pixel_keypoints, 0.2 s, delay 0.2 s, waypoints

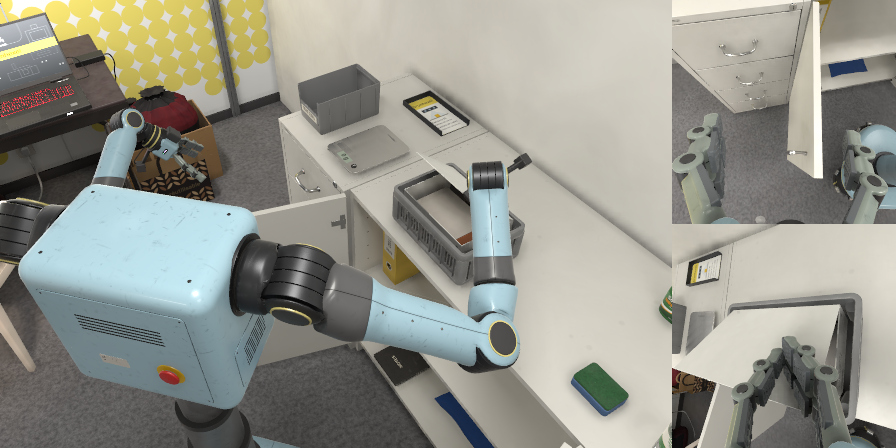R 342 -72 1332, 22 6 97, 57 81 -18, 0. L -371 -161 1587, 66 40 63, 27 66 -70, 104. Camera 1987, -4 -71 -71

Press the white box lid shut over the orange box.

R623478528621480525626491525 L329380500368432500363393500
